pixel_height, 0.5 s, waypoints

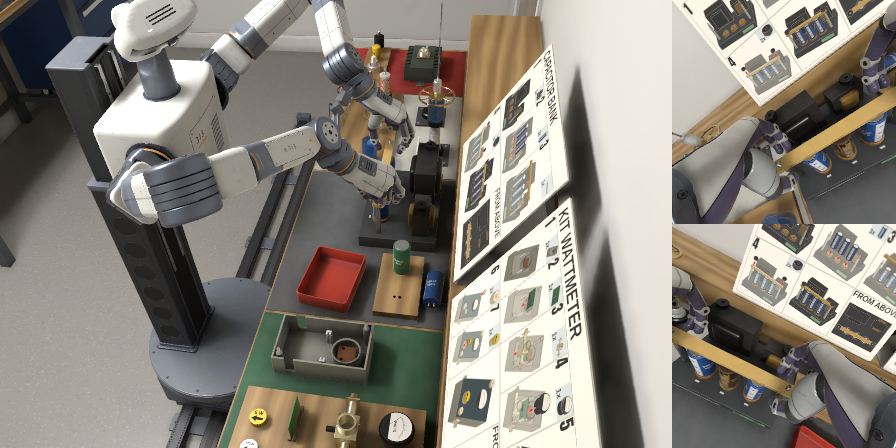R 34 855 964, 5 97 25, 98 0 -19, 36, tips 15 21 124, 24 71 125, 6 72 126, -10 40 66, -22 39 60. L 69 859 1140, -1 100 -5, -98 0 19, 35, tips 15 -22 124, 24 -72 125, 6 -72 125, -10 -40 66, -21 -40 59. Base. Camera 986, -5 69 72, 100 7 0

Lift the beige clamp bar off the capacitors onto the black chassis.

R377196128500500500490t500505500i500496501m500494500r500500500l501499500 L388145128500500500492t500496500i500504500m500505500r500500500l499500499 B500500500
